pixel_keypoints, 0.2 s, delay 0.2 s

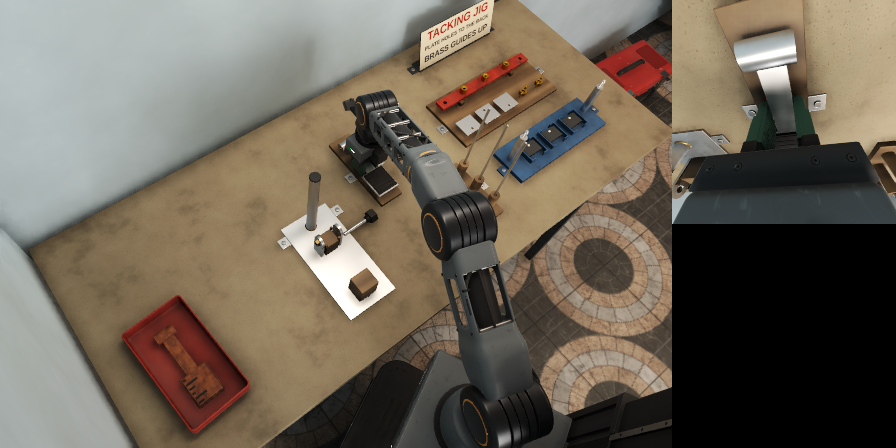R 66 -141 1286, -8 47 88, 79 -50 34, 25. Base. Camera 1088, 8 -47 -88

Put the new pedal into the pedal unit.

R536355492525406496532401489 B500500500
